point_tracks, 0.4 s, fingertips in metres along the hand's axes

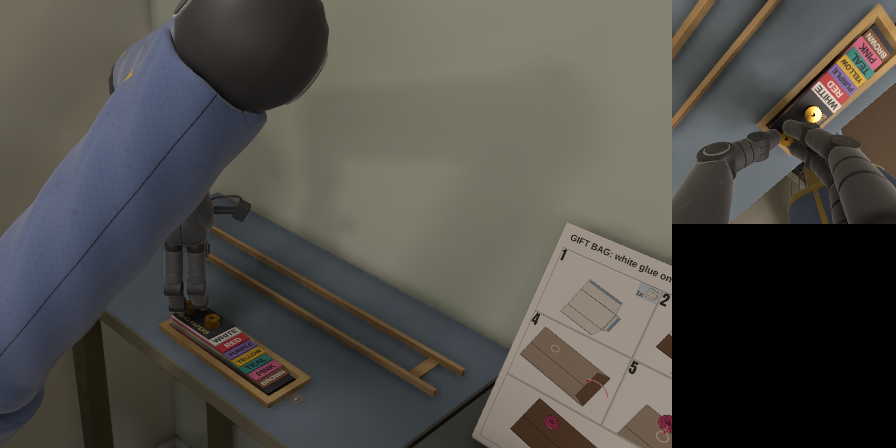R -208 103 1282, -3 87 49, -4 48 -87, 6, tips 0 -16 176, 15 7 177, -15 18 178. Base. Camera 775, 4 -87 -48
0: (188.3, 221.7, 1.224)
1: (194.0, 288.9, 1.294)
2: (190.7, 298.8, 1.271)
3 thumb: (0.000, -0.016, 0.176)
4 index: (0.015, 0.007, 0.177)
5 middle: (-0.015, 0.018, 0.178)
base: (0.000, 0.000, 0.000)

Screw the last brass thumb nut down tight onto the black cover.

0: (189.6, 223.0, 1.224)
1: (199.1, 292.7, 1.288)
2: (187.6, 297.5, 1.276)
3 thumb: (0.000, -0.014, 0.175)
4 index: (0.015, 0.006, 0.176)
5 middle: (-0.015, 0.011, 0.176)
